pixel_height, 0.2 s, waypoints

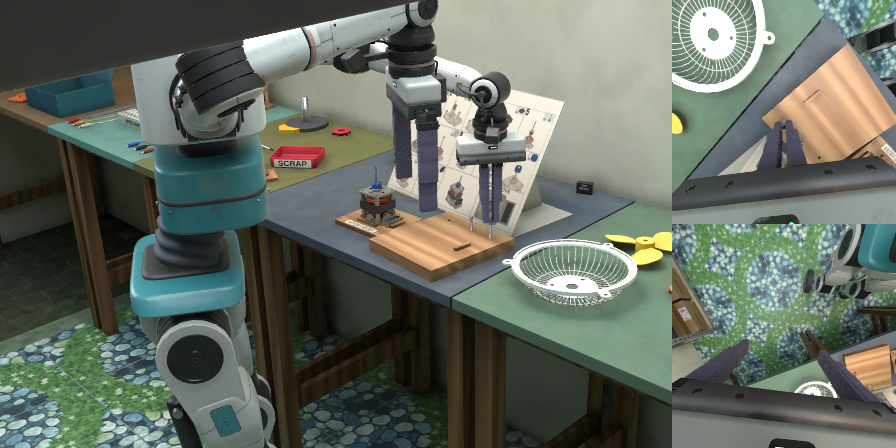R 86 452 1186, 0 100 0, -17 0 99, 128. L 267 696 1629, 0 100 0, -100 0 -3, 8. Base. Camera 771, -3 39 92, 100 6 0

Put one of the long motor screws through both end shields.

R414184319 L489200107500492500492 B500500500
